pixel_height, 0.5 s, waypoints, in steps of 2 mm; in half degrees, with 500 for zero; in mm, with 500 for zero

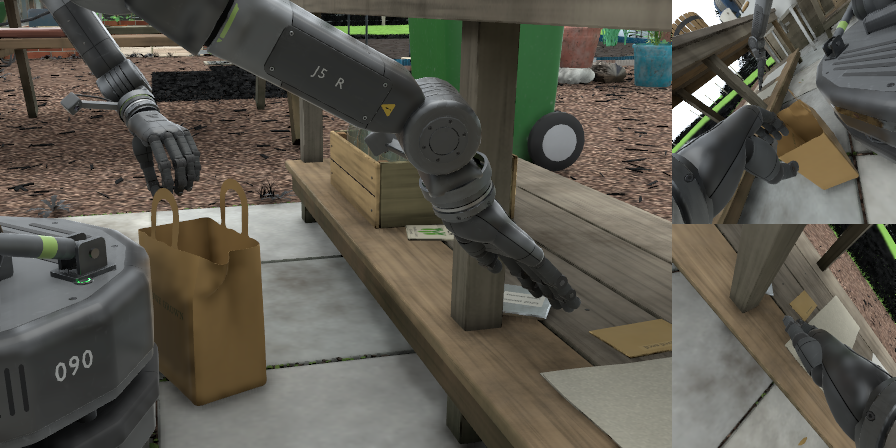R 139 312 709, -13 99 -8, 84 16 51, 30, tips 56 104 74, 27 145 96, 5 153 102, -18 145 97, -40 123 85. L -272 282 1154, 21 94 -27, -57 34 75, 44, tips 15 -17 124, 21 -76 125, 4 -76 125, -12 -77 122, -28 -78 109. Camera 550, 0 28 96, 100 1 0

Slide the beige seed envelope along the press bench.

R487326113501501499501t500500500i500500498m500500500r500500500l500500500 L165205122500500500490t500495500i500505500m500505500r500505500l500505500
